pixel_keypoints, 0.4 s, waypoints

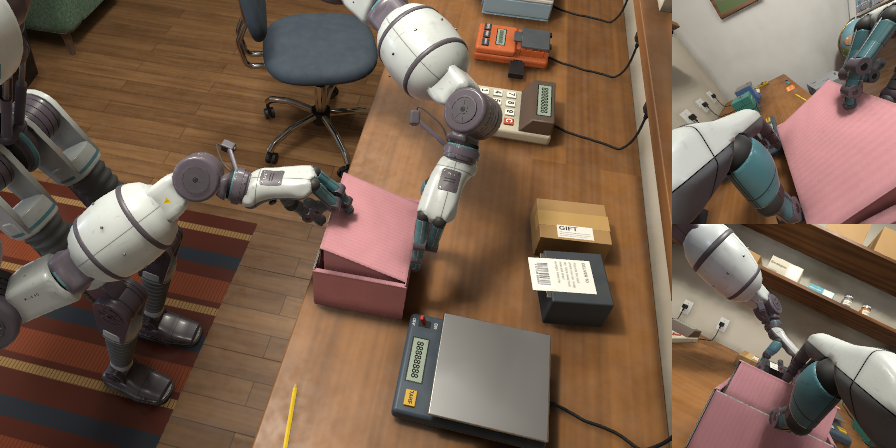R -8 -22 1149, 64 50 59, 76 -28 -59, 28, tips 22 24 153, 22 91 155, 9 54 89. L 160 32 1160, -16 70 69, 23 -65 72, 65, tips 22 0 153, 21 -116 155, 9 -54 93. Base. Camera 1743, 0 -66 -75

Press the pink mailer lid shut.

R457430496483488502502482508t500500500i500497500m500500500 L601454500586500502580549498t500500500i500500500m500500500 B500500500
